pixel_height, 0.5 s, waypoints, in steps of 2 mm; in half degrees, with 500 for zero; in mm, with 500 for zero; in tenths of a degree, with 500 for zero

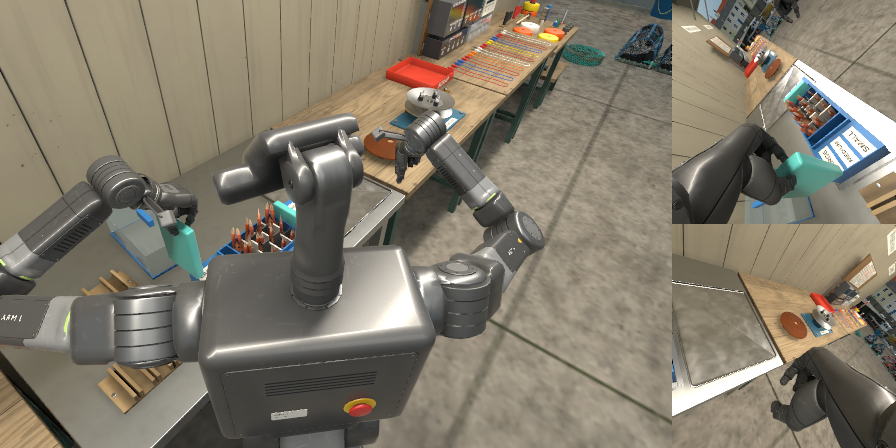R 220 630 891, 0 100 0, 3 0 100, 14, tips 15 27 124, 15 67 125, 6 44 74, -10 40 66, -21 39 59. L -298 631 642, -14 98 11, -58 1 -81, 7, tips 15 -30 124, 16 -61 125, 7 -45 63, -10 -43 56, -22 -41 51. Base. Camera 1753, 5 68 73, 100 -7 0

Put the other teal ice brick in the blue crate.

R398174560500500500499t500500500i499499500m500500500r500500500l500500500 L232214571500500501493t503470487i505530485m500500500r500500500l501501501 B500500500
